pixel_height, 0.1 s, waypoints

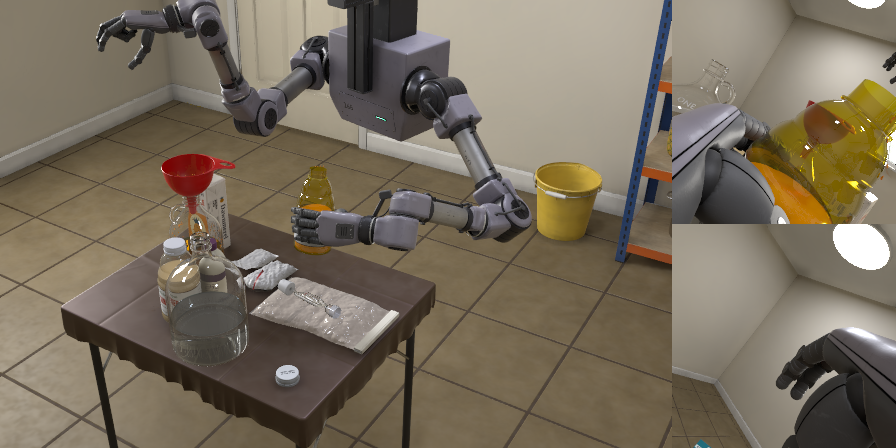R -509 608 1842, -61 78 -16, -75 -63 -20, 63, tips 15 8 125, 24 86 125, 5 86 125, -11 40 66, -27 38 59. L -63 922 1644, -56 25 79, 83 25 51, 80, tips 16 6 125, 24 -90 126, 5 -87 128, -14 -88 122, -37 -89 109. Base. Camera 1146, 0 50 87, 100 1 0

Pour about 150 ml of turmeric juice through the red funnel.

R117054537500500500499t500500500i500500500m500499500r500500500l500500500 L337222194511505492485t501459502i499517500m500522494r500505500l500501500 B500500500
